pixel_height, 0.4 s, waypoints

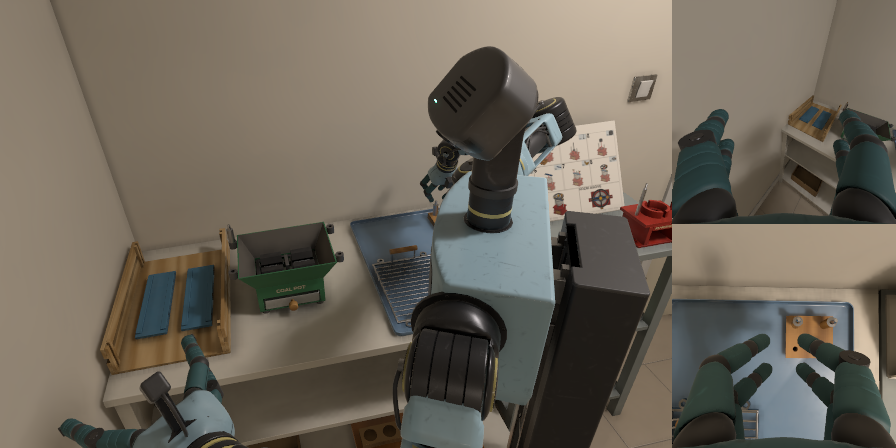R 274 755 1321, -9 91 41, 98 0 22, 28, tips 19 -22 131, 19 22 131, -19 22 131, -19 -21 131. L -225 406 318, -69 21 69, 69 -6 72, 112, tips 19 66 131, 19 -66 131, -19 -66 131, -19 66 131. Base. Camera 897, -3 54 84, 100 6 0

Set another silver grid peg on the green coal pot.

R459194110500516501501t500500500i500500500m500500500r500500500 L143395490500500500500
